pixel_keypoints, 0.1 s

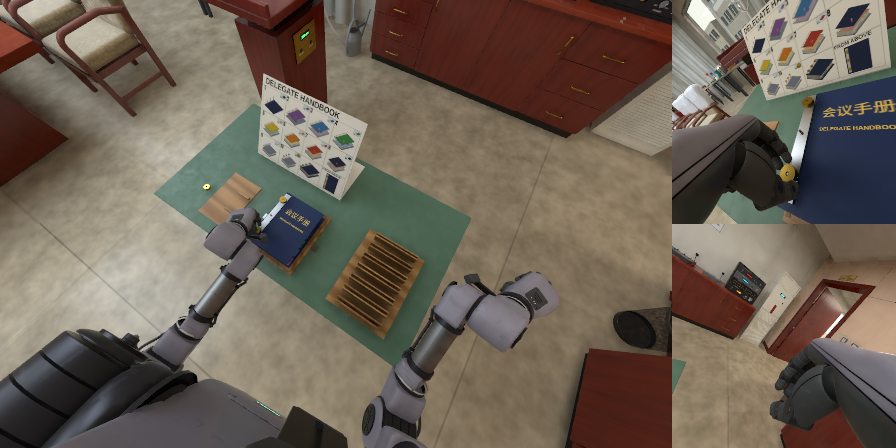R 441 149 570, 37 19 91, 83 -50 -23, 15, tips 15 31 125, 22 61 125, 5 62 125, -12 62 121, -31 63 110. L -265 17 776, 1 38 92, 14 91 -38, 23, tips 15 -28 124, 22 -66 125, 5 -66 126, -11 -40 66, -27 -38 59. Base. Camera 807, 0 -39 -92

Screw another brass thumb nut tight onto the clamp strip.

R696593501669594501683584501t500500500i500500500m500501500r500499500l500500500 L407483503421513505420499500t500499500i500504500m500506500r500500500l500500500 B500500500
